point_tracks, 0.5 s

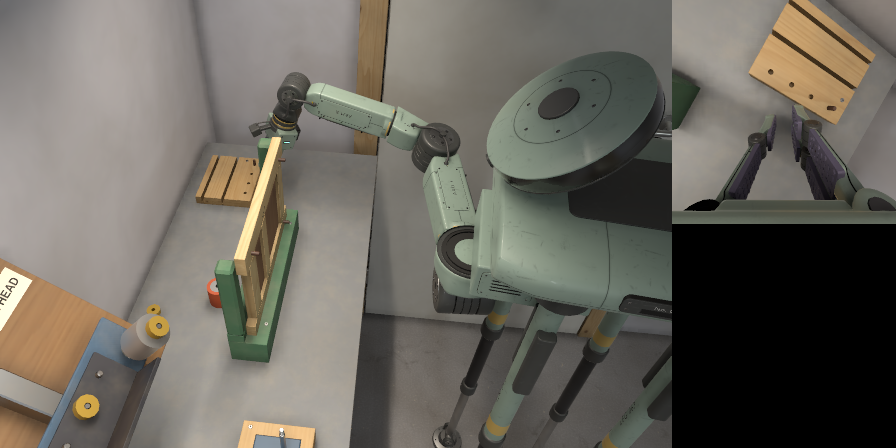R -178 -157 1522, -32 65 69, -39 -75 53, 20. Base. Camera 1059, 1 -71 -71
0: (279.9, 130.1, 1.439)
1: (271.0, 169.5, 1.512)
2: (266.2, 159.2, 1.533)
base: (0.000, 0.000, 0.000)

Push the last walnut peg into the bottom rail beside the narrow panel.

0: (280.1, 130.0, 1.439)
1: (271.2, 169.4, 1.512)
2: (266.4, 159.1, 1.533)
base: (0.042, -0.016, 0.000)
